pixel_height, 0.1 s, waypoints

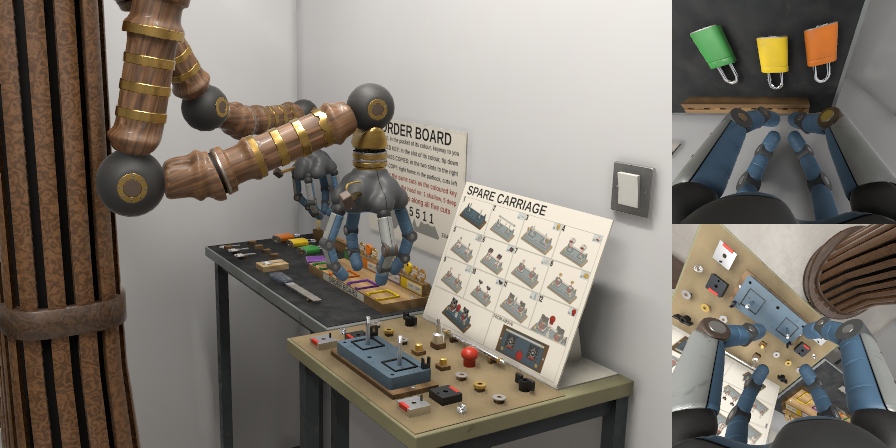R 59 413 1433, 0 100 0, -38 0 92, 78, tips 0 -49 179, 49 0 179, 0 48 179, -48 0 179. L -40 508 2344, 17 98 8, -94 14 30, 24, tips 0 22 179, 22 0 179, 0 -22 179, -22 0 179. Base. Camera 598, 0 23 97, 100 0 0

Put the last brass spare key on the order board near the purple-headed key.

R368267184500500500501t500500500i500500500m500500500r500500500 L317218060501499501499t500500500i500500500m500500499r500500500 B500500500
